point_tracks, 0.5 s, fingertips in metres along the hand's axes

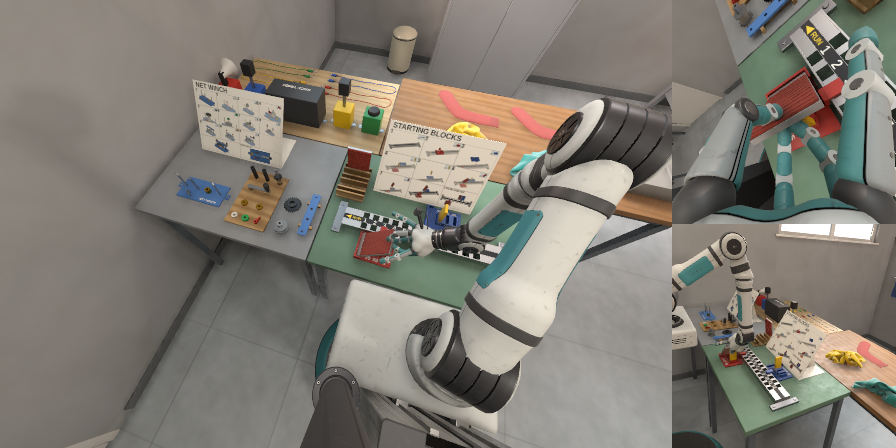R 198 61 877, -73 9 67, 61 53 59, 14, tips 0 -16 146, 97 -31 142, 8 12 146, -8 12 146, -90 -29 145. Base. Camera 925, 0 -46 -89
0: (425.0, 239.1, 0.796)
1: (389.3, 238.1, 0.867)
2: (393.8, 242.9, 0.887)
3 thumb: (0.000, -0.016, 0.146)
4 index: (0.097, -0.031, 0.142)
5 middle: (0.008, 0.012, 0.146)
6 ring: (-0.008, 0.012, 0.146)
7 little: (-0.090, -0.029, 0.145)
base: (0.000, 0.000, 0.000)

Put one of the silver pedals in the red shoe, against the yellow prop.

0: (437.4, 223.8, 0.769)
1: (397.4, 225.9, 0.831)
2: (407.2, 234.4, 0.869)
3 thumb: (0.000, -0.030, 0.147)
4 index: (0.106, -0.034, 0.136)
5 middle: (0.019, 0.026, 0.146)
6 ring: (-0.019, 0.026, 0.146)
7 little: (-0.107, -0.035, 0.134)
